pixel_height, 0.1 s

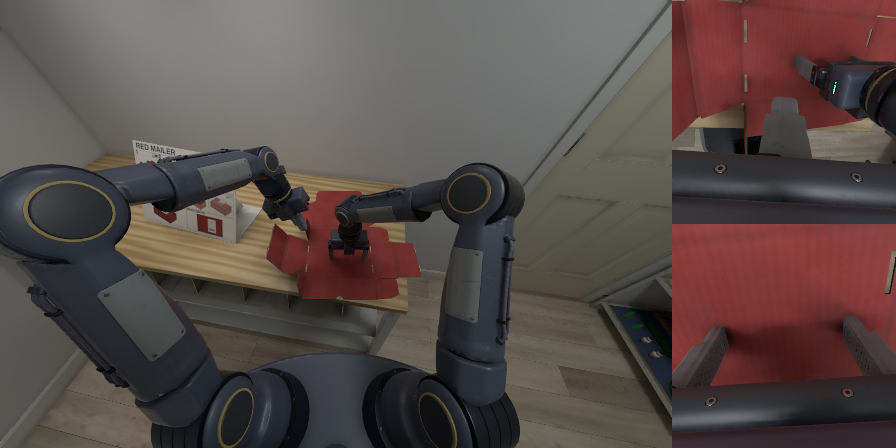R 41 652 424, 0 100 0, 100 0 -1, 99. L -97 495 427, 33 94 0, 94 -33 0, 0. Base. Head 0 49. Camera 668, 0 75 66, 100 0 0

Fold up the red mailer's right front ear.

R356254047500500499471 L310226168500501517540
